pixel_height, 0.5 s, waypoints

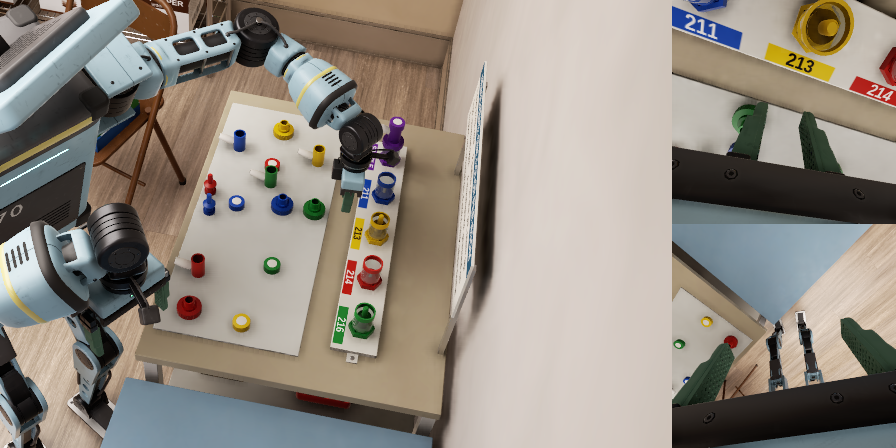R -189 1108 711, 0 100 0, -68 0 -73, 110. L 185 1428 1280, -2 100 -1, -5 -1 -100, 34. Base. Camera 1534, 9 76 64, 99 -11 0

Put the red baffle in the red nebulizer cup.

R129323426 L260178099498463507500 B500500500
